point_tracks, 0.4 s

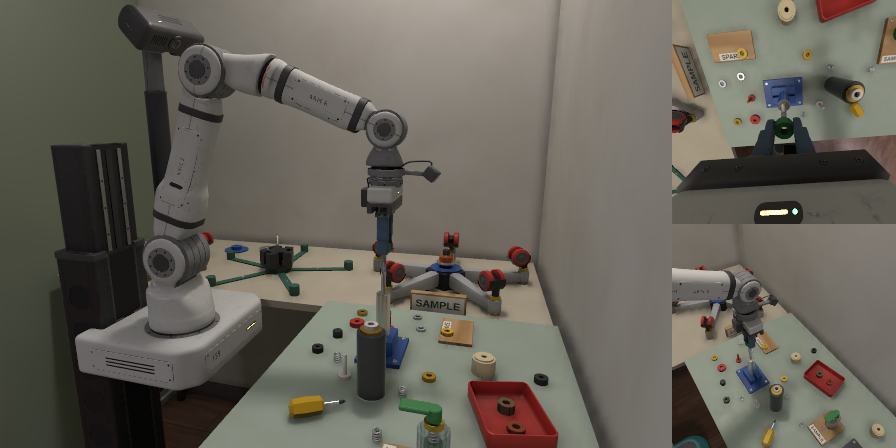R 95 43 894, 0 98 21, -31 21 -93, 25. Camera 465, -1 -98 -22
0: (384.9, 183.7, 0.869)
1: (386.0, 242.0, 0.915)
2: (381.2, 247.7, 0.873)

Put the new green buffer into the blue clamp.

0: (385.0, 188.5, 0.871)
1: (384.8, 248.1, 0.906)
2: (382.7, 250.7, 0.887)
